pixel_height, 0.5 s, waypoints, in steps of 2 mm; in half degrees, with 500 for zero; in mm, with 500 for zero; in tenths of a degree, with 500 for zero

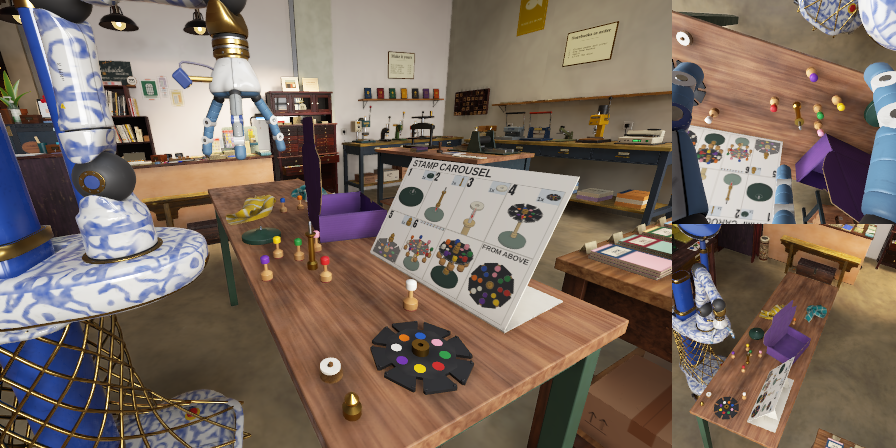R -176 41 595, 0 100 0, -22 0 98, 142, tips 0 -82 147, 71 41 147, -71 41 147. Base. Camera 1191, -1 32 95, 100 4 0

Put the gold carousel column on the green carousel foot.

R242147575 B553459501
